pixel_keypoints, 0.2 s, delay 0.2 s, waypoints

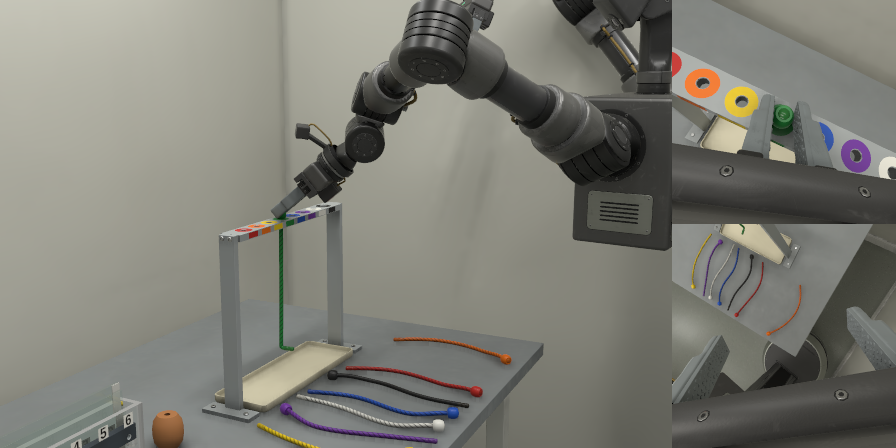R 261 -374 1815, -38 92 -7, -21 -1 98, 110. L -102 -28 1550, -74 60 30, 24 -18 95, 19. Camera 601, -1 -98 -19

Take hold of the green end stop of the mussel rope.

R638169500 L492403498447462493443465503
